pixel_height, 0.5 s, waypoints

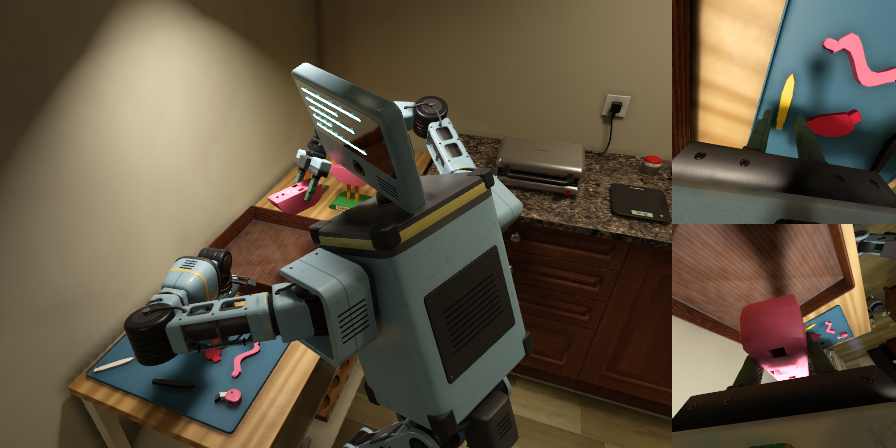R -127 723 1230, -37 87 -32, 65 0 -76, 50. L -339 962 947, 1 100 0, -28 1 -96, 32. Base. Camera 1010, -2 56 83, 100 3 0

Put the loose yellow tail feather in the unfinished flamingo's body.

R301192287499500500490 L229324020500501500500 B500500500
